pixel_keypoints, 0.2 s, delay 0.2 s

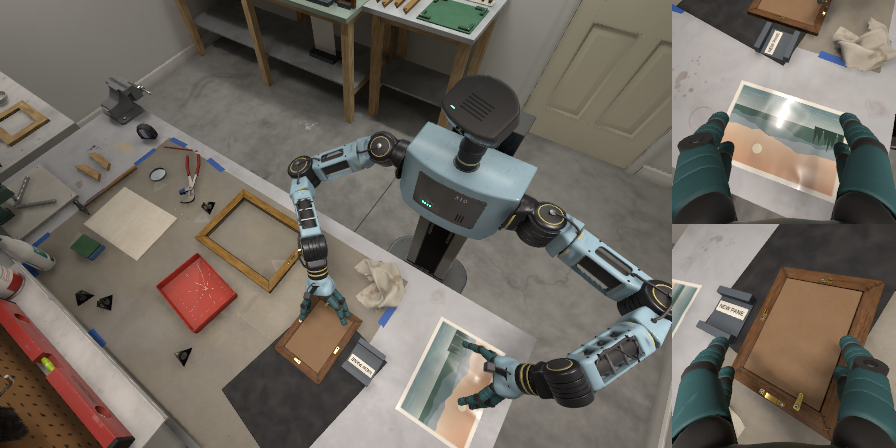R -33 272 984, 13 93 33, -93 0 36, 112, tips 18 -66 131, 19 66 131, -19 66 131, -19 -66 131. L 328 367 802, -50 30 81, 26 -84 48, 112, tips 19 66 131, 19 -66 131, -19 -66 131, -19 66 131. Base. Camera 1047, -6 -50 -86

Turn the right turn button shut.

R475587503502643503461636503t500500500i500500501m500500500r500500500 Lt500500500i500499501m500500500r500500500 B500500500
